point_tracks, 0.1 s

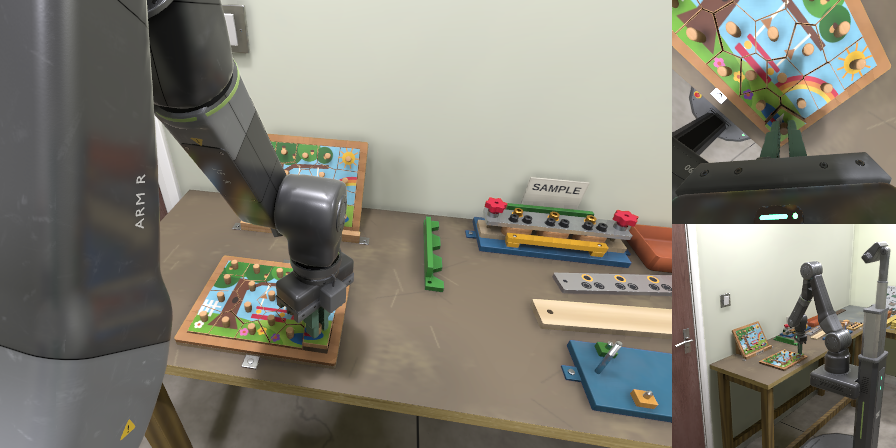R -29 160 592, -2 80 60, 70 -42 58, 10. Base. Camera 1331, 2 -80 -60
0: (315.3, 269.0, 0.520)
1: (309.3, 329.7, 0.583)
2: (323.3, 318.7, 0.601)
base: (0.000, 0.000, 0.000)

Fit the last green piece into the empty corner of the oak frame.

0: (314.9, 270.2, 0.521)
1: (311.3, 328.7, 0.588)
2: (320.7, 321.4, 0.599)
